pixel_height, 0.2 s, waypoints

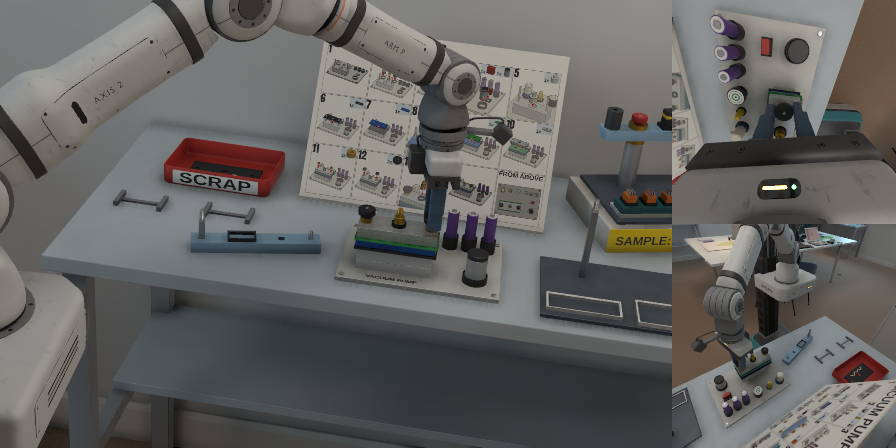R 202 761 1499, 1 100 0, 6 0 -100, 26. Base. Camera 863, 3 46 89, 100 -7 0

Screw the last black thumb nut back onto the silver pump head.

R432216102500521500493
